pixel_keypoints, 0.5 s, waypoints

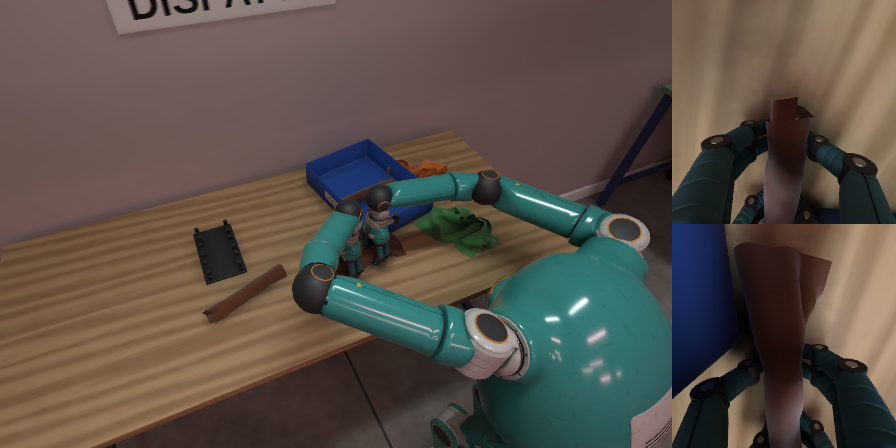R 112 93 1240, 0 69 73, 59 59 -55, 26, tips 0 -25 146, 12 18 148, -12 18 147. L 30 136 1198, 0 69 72, -60 -58 56, 24, tips 0 23 146, 12 -17 147, -12 -20 148. Base. Camera 977, 1 -69 -72

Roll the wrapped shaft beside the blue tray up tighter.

R539504500534542494538548506t500526490i500478492m500477492 L510527500507565495511571506t500481495i500517495m500520494 B500500500
